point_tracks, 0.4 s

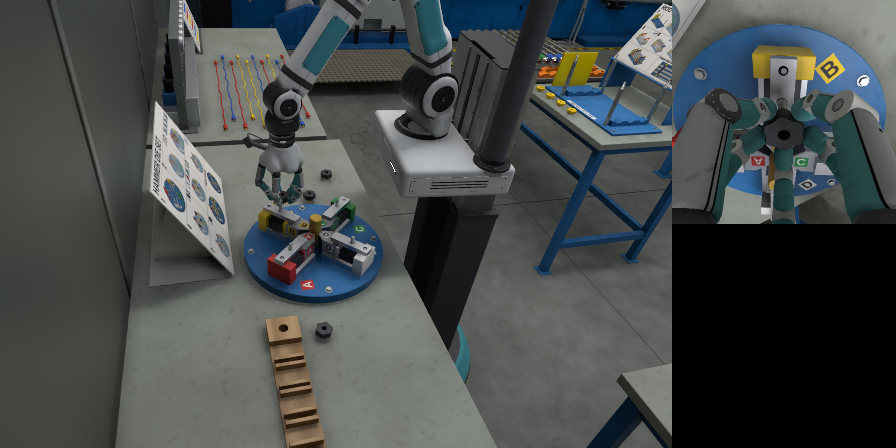R -135 -73 1199, -7 78 62, 99 -3 15, 32, tips 0 -24 147, 22 -7 146, 14 19 146, -15 19 146, -23 -7 146. Base. Camera 835, 8 -78 -62
0: (281.0, 152.1, 1.124)
1: (270.3, 194.1, 1.195)
2: (291.2, 193.7, 1.203)
3: (0.000, -0.024, 0.147)
4: (0.022, -0.007, 0.146)
5: (0.014, 0.019, 0.146)
6: (-0.015, 0.019, 0.146)
7: (-0.023, -0.007, 0.146)
base: (0.000, 0.000, 0.000)

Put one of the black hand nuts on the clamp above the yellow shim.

0: (280.7, 151.8, 1.125)
1: (273.0, 193.7, 1.197)
2: (287.8, 193.5, 1.203)
3: (0.000, -0.010, 0.140)
4: (0.006, -0.002, 0.138)
5: (0.001, 0.005, 0.137)
6: (-0.002, 0.005, 0.137)
7: (-0.006, -0.002, 0.137)
